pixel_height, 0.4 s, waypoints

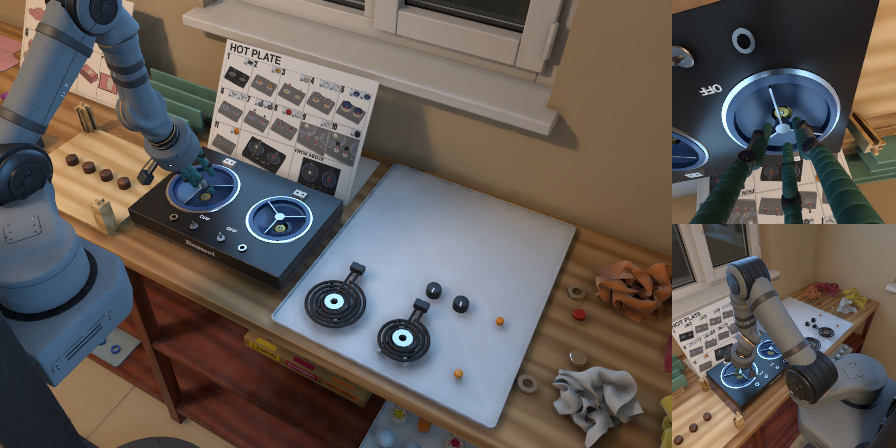R -301 905 1058, 21 91 37, -98 21 3, 37. Base. Camera 982, 0 70 71, 100 -1 0

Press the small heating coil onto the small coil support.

R209174102503508502504 B500500500
